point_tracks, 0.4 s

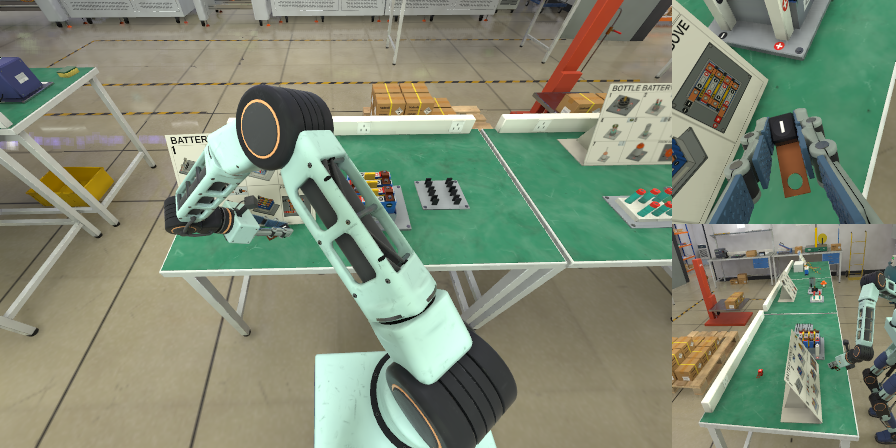R -158 13 762, 58 11 81, 58 64 -50, 23. Base. Camera 1490, 0 -62 -78
0: (247.5, 222.9, 0.665)
1: (278.5, 222.7, 0.773)
2: (285.4, 232.2, 0.752)
base: (0.000, 0.000, 0.000)

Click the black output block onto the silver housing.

0: (261.4, 216.2, 0.657)
1: (285.2, 214.2, 0.772)
2: (293.3, 219.5, 0.759)
